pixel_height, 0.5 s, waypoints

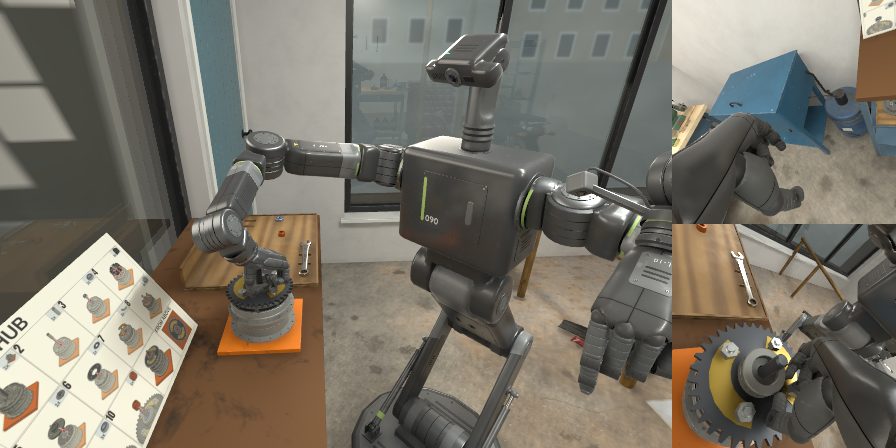R -156 492 683, 0 100 -1, 67 0 74, 10, tips 20 30 105, 18 66 108, 7 44 74, -10 40 66, -22 39 60. L 287 315 298, -1 100 0, 74 0 68, 33, tips 15 -14 124, 15 -80 125, 6 -43 74, -10 -40 66, -21 -39 60. Base. Camera 617, 0 43 90, 100 0 0

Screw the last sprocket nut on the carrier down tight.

R279294125500500500501t498499501i500498500m500500500r500500500l500500500 L600368300500500500499t499500500m500500500r500500500l500500500 B500500501
